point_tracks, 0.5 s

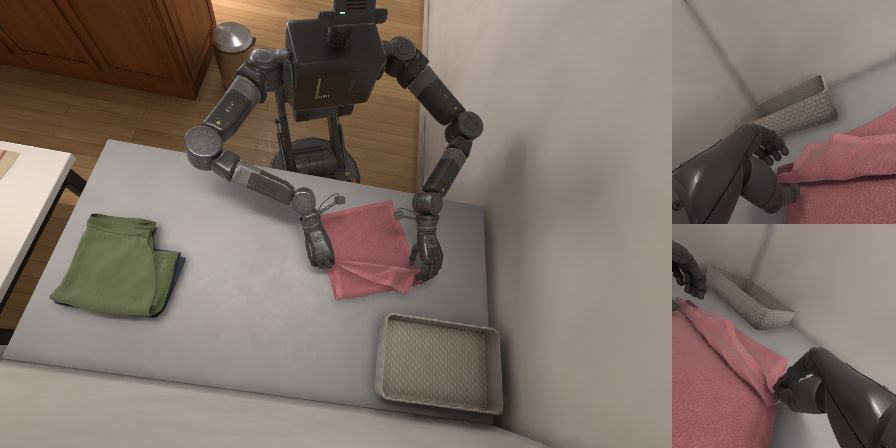R -20 118 1034, 14 57 81, 29 76 -59, 0, tips 17 44 125, 22 52 126, 8 50 126, -12 47 122, -27 49 110. L 259 149 1056, -19 72 67, -28 -69 66, 42, tips 15 -18 124, 21 -75 125, 4 -75 125, -12 -74 122, -28 -75 110. Base. Camera 1039, 12 -37 -92
0: (322.0, 240.1, 0.937)
1: (327.7, 257.5, 1.040)
2: (329.5, 262.7, 1.028)
3: (0.017, 0.044, 0.125)
4: (0.022, 0.052, 0.126)
5: (0.008, 0.050, 0.126)
6: (-0.012, 0.047, 0.122)
7: (-0.027, 0.049, 0.110)
10: (428.8, 244.0, 0.975)
11: (410.5, 261.4, 1.076)
12: (419.0, 276.5, 1.035)
13: (0.015, -0.018, 0.124)
14: (0.021, -0.075, 0.125)
15: (0.004, -0.075, 0.125)
16: (-0.012, -0.074, 0.122)
17: (-0.028, -0.075, 0.110)
base: (0.000, 0.000, 0.000)

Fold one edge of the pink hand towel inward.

0: (322.0, 240.1, 0.937)
1: (327.6, 257.5, 1.040)
2: (329.4, 262.6, 1.028)
3: (0.020, 0.084, 0.101)
4: (0.018, 0.027, 0.114)
5: (0.005, 0.039, 0.119)
10: (431.1, 248.9, 0.936)
11: (413.0, 260.7, 1.048)
12: (420.3, 277.2, 1.015)
13: (0.015, -0.019, 0.124)
14: (0.021, -0.075, 0.126)
15: (0.004, -0.074, 0.125)
16: (-0.012, -0.075, 0.122)
17: (-0.027, -0.076, 0.110)
